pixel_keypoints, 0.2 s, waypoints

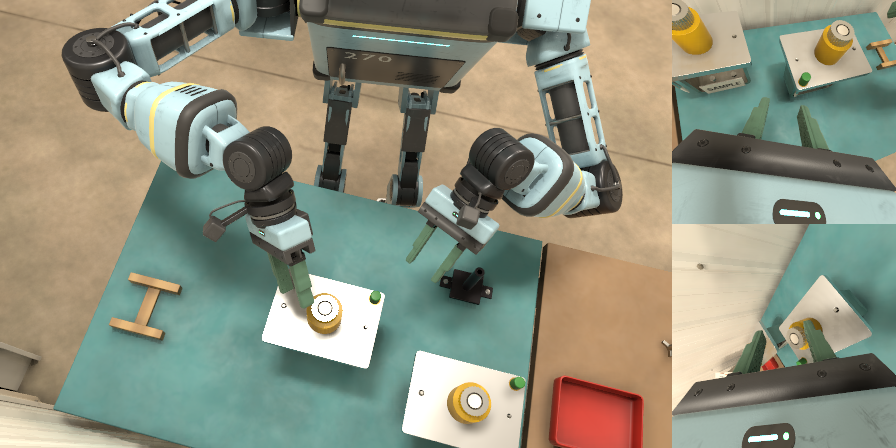R -60 99 809, 21 90 39, -53 -23 81, 54. L 146 67 889, -46 78 43, -76 -60 27, 40. Base. Camera 1036, 4 -39 -92

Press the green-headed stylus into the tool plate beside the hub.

done
